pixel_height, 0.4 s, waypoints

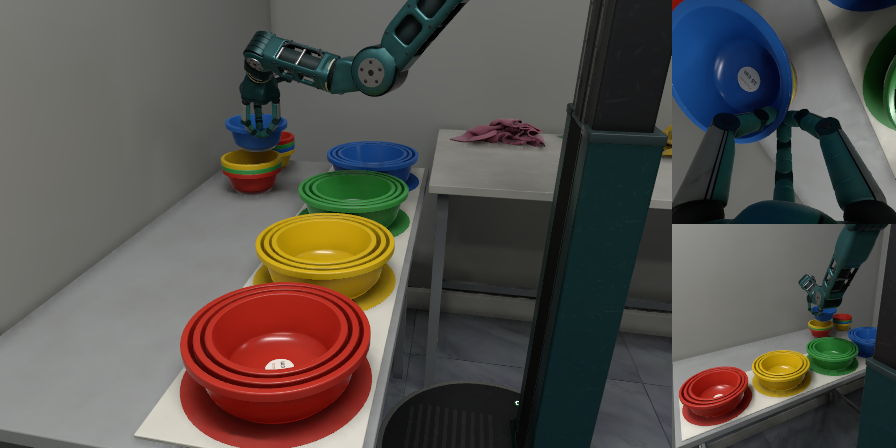R -188 323 1295, -8 96 27, 24 29 -93, 5, tips 0 -18 152, 6 4 152, -6 4 151. Base. Camera 495, 0 40 91, 100 1 0

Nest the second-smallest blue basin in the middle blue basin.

R263129175498535499495t500515492i489489491m509491493 B500500500
